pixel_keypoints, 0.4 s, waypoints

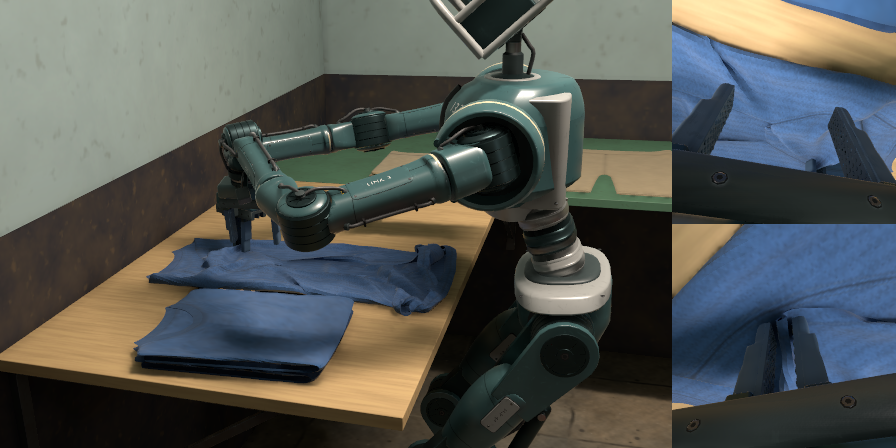R -213 48 1902, -1 96 29, 79 19 -59, 15. L -159 24 1658, 7 88 48, -97 -4 22, 79. Base. Camera 1489, -3 -94 -33

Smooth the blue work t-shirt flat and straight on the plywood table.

R404438496397512500415519493 L412435499395515500443518500 B500500500
